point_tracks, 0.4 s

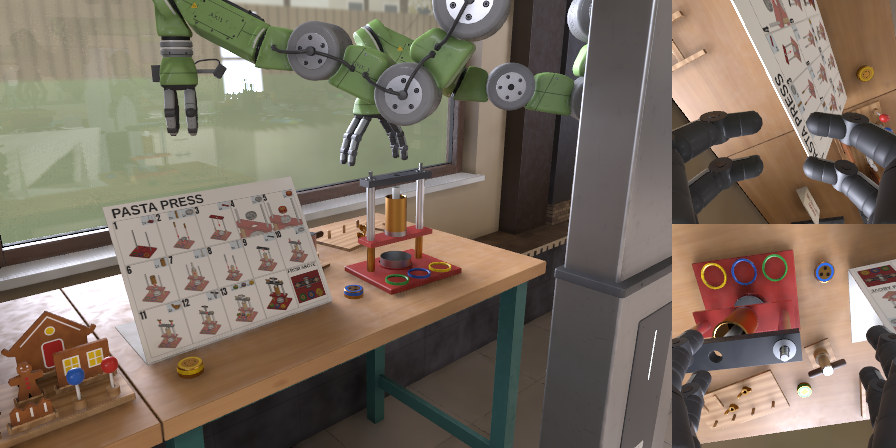R 90 -158 1240, 3 96 27, -88 15 -45, 126, tips 18 -70 148, 18 72 147, -18 72 147, -18 -71 147. L -301 -175 1057, 1 96 27, 21 26 -94, 29, tips 19 23 131, 18 -23 131, -18 -23 131, -18 23 130. Base. Camera 509, -2 -96 -28
0: (373.2, 102.3, 1.207)
1: (399.5, 152.3, 1.273)
2: (346.3, 158.1, 1.207)
3: (0.018, -0.070, 0.148)
4: (0.018, 0.072, 0.147)
5: (-0.018, 0.072, 0.147)
6: (-0.018, -0.071, 0.147)
10: (177.7, 71.6, 1.025)
11: (182.5, 136.0, 1.034)
12: (183.9, 133.3, 1.080)
13: (0.019, 0.023, 0.131)
14: (0.018, -0.023, 0.131)
15: (-0.018, -0.023, 0.131)
16: (-0.018, 0.023, 0.130)
base: (0.000, 0.000, 0.000)

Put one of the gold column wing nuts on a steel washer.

0: (371.3, 101.8, 1.217)
1: (395.2, 151.4, 1.284)
2: (347.2, 157.4, 1.215)
3: (0.018, -0.063, 0.147)
4: (0.018, 0.066, 0.147)
5: (-0.018, 0.065, 0.147)
6: (-0.018, -0.066, 0.147)
10: (177.7, 71.7, 1.025)
11: (182.4, 136.0, 1.034)
12: (183.8, 133.4, 1.080)
15: (-0.018, -0.022, 0.131)
